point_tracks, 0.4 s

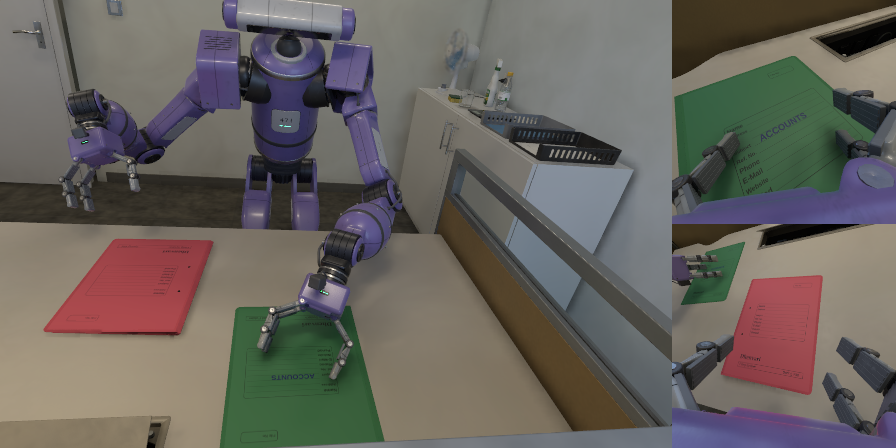R -537 -56 951, 29 95 -14, -95 30 8, 128. L -72 260 741, -36 85 -38, -93 -35 10, 128. Camera 609, 10 -87 -48
0: (97.3, 152.4, 0.968)
1: (136.2, 189.4, 0.945)
2: (79.7, 208.7, 0.957)
10: (320.1, 303.7, 0.787)
11: (259.1, 349.0, 0.748)
12: (333.2, 379.8, 0.734)

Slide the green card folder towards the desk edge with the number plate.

0: (97.1, 152.6, 0.968)
1: (136.1, 189.7, 0.945)
2: (79.5, 209.1, 0.957)
10: (305.2, 327.8, 0.735)
11: (238.5, 377.9, 0.692)
12: (318.5, 411.6, 0.679)
